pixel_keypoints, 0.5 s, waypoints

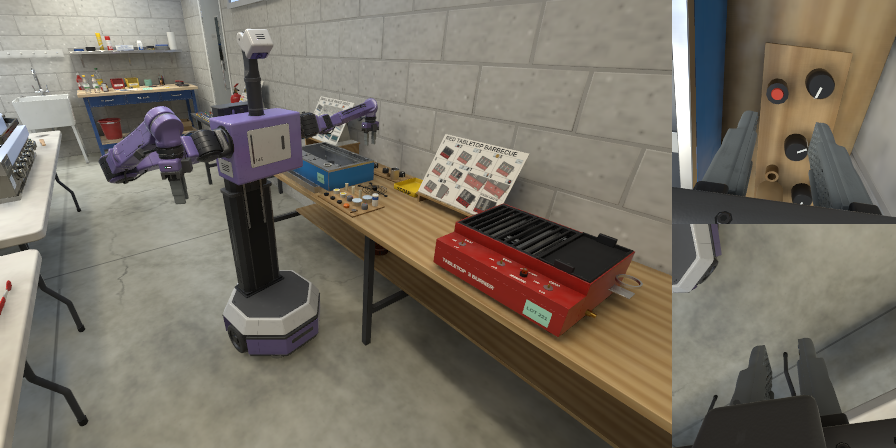R -452 -77 1015, 1 89 46, 15 45 -88, 24. L 206 -493 2100, 3 89 46, 84 -27 47, 42. Base. Camera 710, -1 -89 -46

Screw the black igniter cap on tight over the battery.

R336400500 L535372509539400508531403509 B500500500
